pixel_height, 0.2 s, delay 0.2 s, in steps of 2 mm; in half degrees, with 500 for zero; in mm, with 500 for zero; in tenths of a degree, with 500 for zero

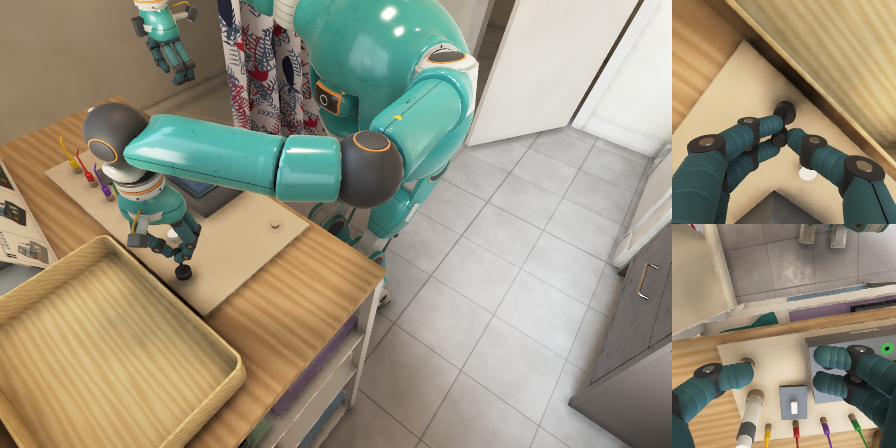R -336 447 793, 0 100 0, 71 0 -71, 44, tips 0 -32 129, 12 30 130, -12 30 131. L -249 525 384, 0 100 0, -100 0 -2, 3, tips 0 10 144, 12 -9 146, -12 -10 146. Base. Camera 1451, 3 76 65, 100 -4 0

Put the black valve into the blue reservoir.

R174076502500500500499t500501500i500500500m500500500 L164206499500518500497t500493497i500504498m500507498 B500500500
